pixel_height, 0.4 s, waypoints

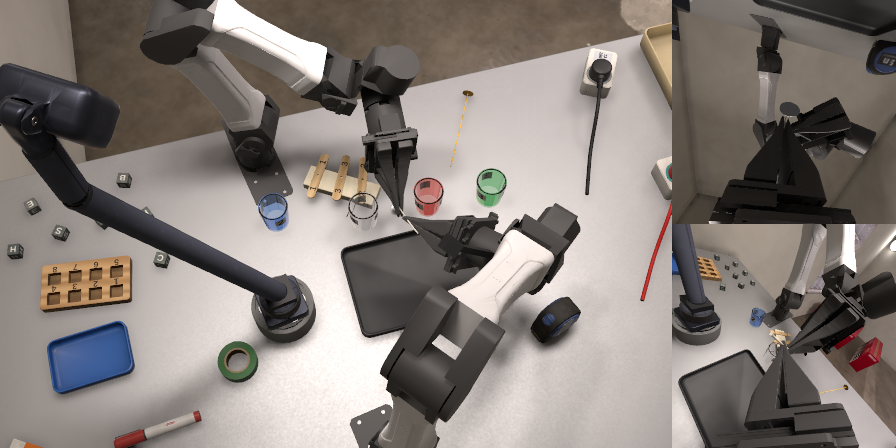R 39 1078 519, -76 26 59, 34 -62 71, 0. L 24 1120 560, 15 11 -98, 99 3 16, 2. Camera 1280, -6 90 43, 100 6 0

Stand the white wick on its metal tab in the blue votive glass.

R410219202500500500502 L398208160500500500513
